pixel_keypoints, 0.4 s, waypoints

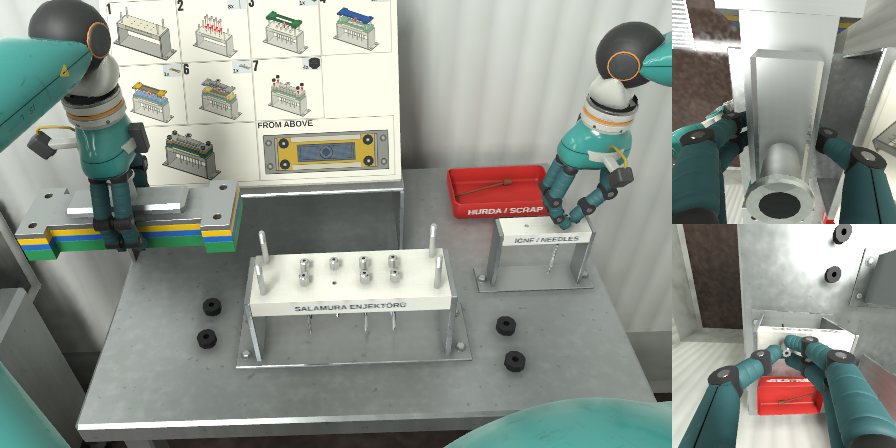R 321 -15 838, -4 75 67, -99 6 -13, 2, tips 0 -11 145, 12 8 147, -12 8 147. L -243 -5 741, 5 75 66, -1 -67 75, 51, tips 0 33 145, 12 -35 147, -12 -35 146. Base. Camera 692, -5 -75 -66

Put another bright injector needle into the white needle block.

R768328459744445463732446464t500504498i500497498m500497498 L270363493306466487295511501t500458480i500536488m500536488 B500500500
